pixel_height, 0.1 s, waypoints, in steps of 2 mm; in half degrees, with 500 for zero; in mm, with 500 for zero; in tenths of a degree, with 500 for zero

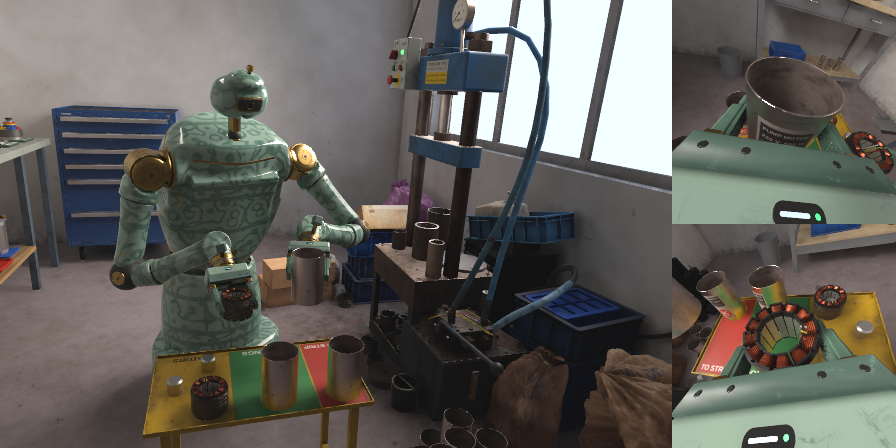R -221 534 1045, 44 50 -74, -86 -1 -52, 77. L -49 447 1065, 3 27 -96, -100 1 -3, 84. Base. Camera 1141, 1 28 96, 100 -5 0

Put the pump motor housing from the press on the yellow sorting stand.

R219314292499496500490 L288283341501505500490 B500500499
